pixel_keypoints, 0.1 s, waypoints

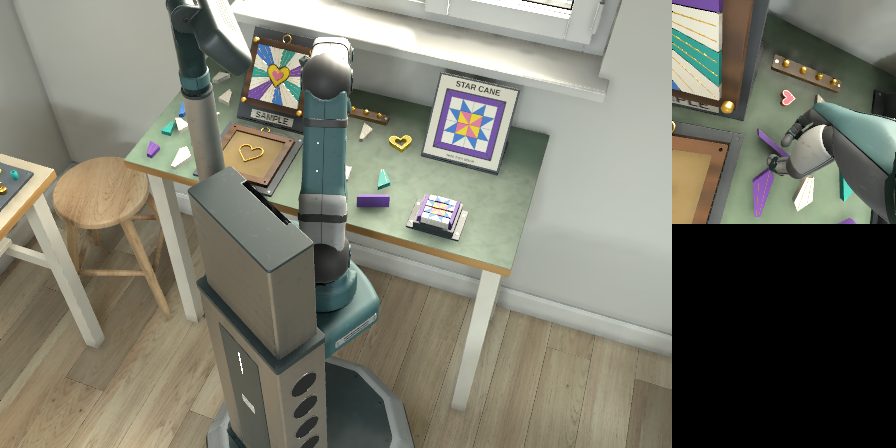R -32 -229 1898, -45 83 34, 60 0 80, 2, tips 18 32 123, 18 58 108, 5 40 64. Base. Camera 2108, 0 -66 -75

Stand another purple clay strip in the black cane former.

R507310509482372506489374509t500500500i500500499m500500501
